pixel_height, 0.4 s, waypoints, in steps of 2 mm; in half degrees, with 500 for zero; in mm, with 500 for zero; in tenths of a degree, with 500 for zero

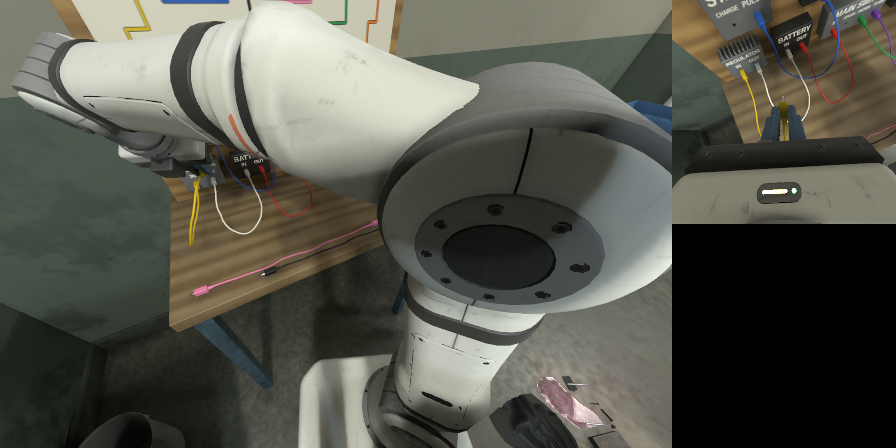R -269 235 396, -7 78 63, 99 0 10, 11. Base. Camera 1255, 0 70 71, 100 0 0

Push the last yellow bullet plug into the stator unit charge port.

R192147509501459500489 B500500500
